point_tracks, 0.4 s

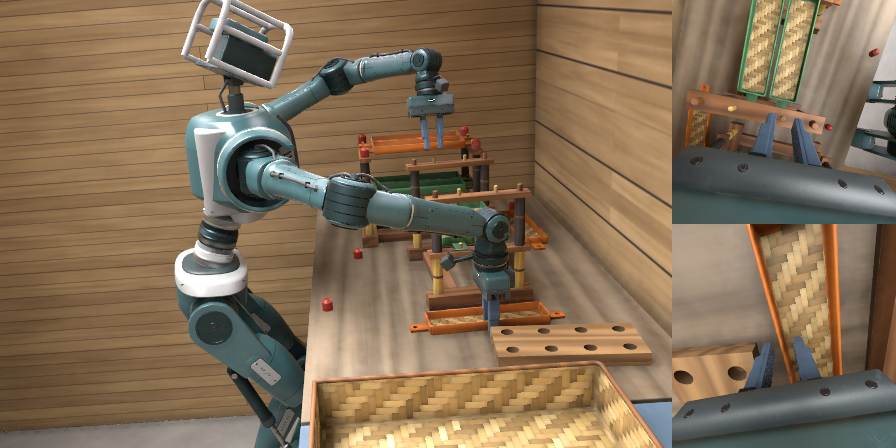R 317 199 1421, 8 95 32, -6 -31 95, 28. L 245 -200 1744, 9 100 2, -100 9 -2, 22. Base. Camera 1478, -8 -95 -31
0: (489.6, 266.3, 1.383)
1: (493.3, 326.0, 1.398)
2: (487.0, 315.6, 1.444)
10: (428.6, 95.4, 1.742)
11: (424.2, 144.0, 1.744)
12: (441.0, 142.6, 1.745)
base: (0.000, 0.000, 0.000)

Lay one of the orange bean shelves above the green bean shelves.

0: (489.5, 266.3, 1.383)
1: (491.4, 322.9, 1.411)
2: (488.7, 318.5, 1.430)
10: (428.6, 95.4, 1.741)
11: (424.2, 144.0, 1.744)
12: (441.0, 142.6, 1.745)
